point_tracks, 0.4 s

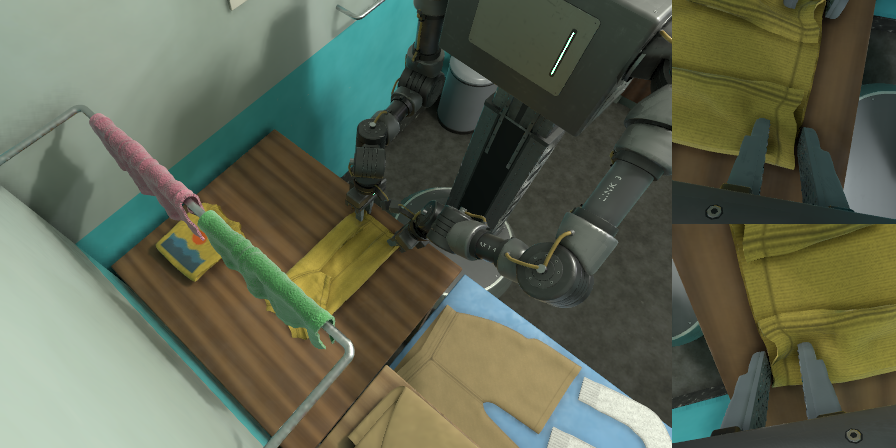R 77 -31 1261, -2 55 83, -68 61 -42, 24. L 161 38 1221, -35 22 91, 68 -61 41, 24. Base. Camera 1882, -2 -46 -89
0: (365.7, 184.9, 1.161)
1: (367.7, 207.1, 1.270)
2: (357.4, 216.6, 1.252)
10: (417.9, 227.7, 1.112)
11: (400.0, 232.1, 1.230)
12: (389.7, 242.3, 1.212)
base: (0.000, 0.000, 0.000)

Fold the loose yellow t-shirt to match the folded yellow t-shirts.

0: (365.2, 185.4, 1.164)
1: (366.2, 208.6, 1.271)
2: (358.2, 215.9, 1.257)
10: (417.3, 228.3, 1.114)
11: (397.9, 234.2, 1.229)
12: (390.7, 241.2, 1.217)
